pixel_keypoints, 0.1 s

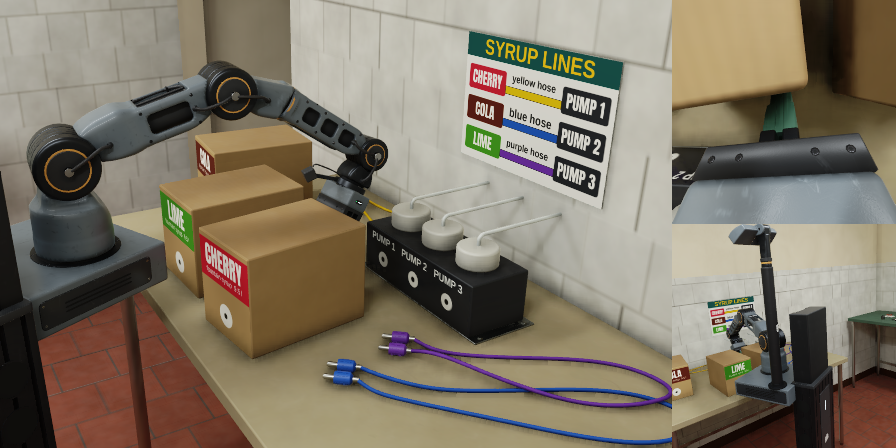R -20 19 1573, -45 89 3, -59 -32 74, 0. Base. Camera 751, 0 -92 -39

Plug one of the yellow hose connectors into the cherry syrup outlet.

R510441496486519495481514495 B500500500
